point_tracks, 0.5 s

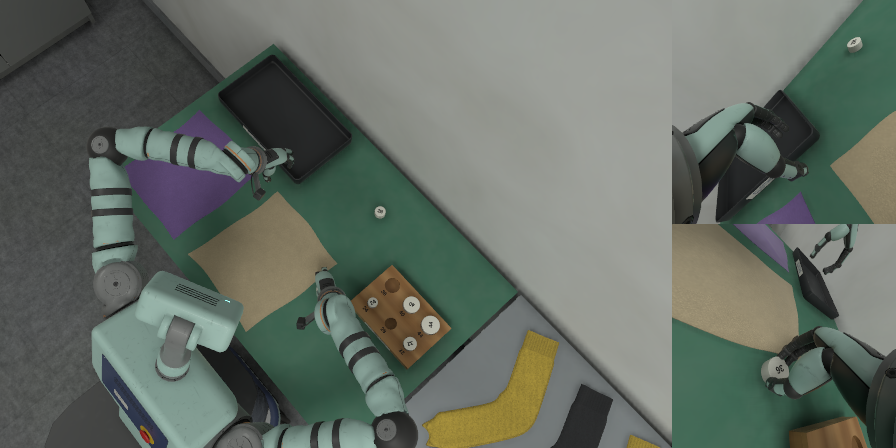R -31 162 1564, -1 32 95, -15 -94 31, 28, tips 13 21 104, 18 61 105, 4 61 105. L -142 -131 1578, -1 32 95, -75 62 -22, 50, tips 13 -8 105, 18 -70 105, 3 -71 105. Base. Camera 1555, 1 -32 -95
0: (322.0, 277.2, 1.450)
1: (323.7, 298.1, 1.557)
2: (320.9, 279.2, 1.572)
3: (0.013, 0.021, 0.104)
4: (0.018, 0.061, 0.105)
5: (0.004, 0.061, 0.105)
10: (273.9, 149.3, 1.464)
11: (266.7, 178.7, 1.570)
12: (288.6, 161.7, 1.586)
13: (0.013, -0.008, 0.105)
14: (0.018, -0.070, 0.105)
15: (0.003, -0.071, 0.105)
base: (0.000, 0.000, 0.000)

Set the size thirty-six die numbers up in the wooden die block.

0: (326.9, 271.9, 1.405)
1: (327.5, 290.9, 1.514)
2: (326.2, 277.3, 1.524)
3: (0.016, 0.043, 0.096)
4: (0.017, 0.043, 0.100)
5: (0.004, 0.052, 0.103)
10: (273.8, 149.3, 1.464)
11: (266.6, 178.8, 1.570)
12: (288.6, 161.6, 1.586)
14: (0.018, -0.069, 0.105)
15: (0.003, -0.071, 0.106)
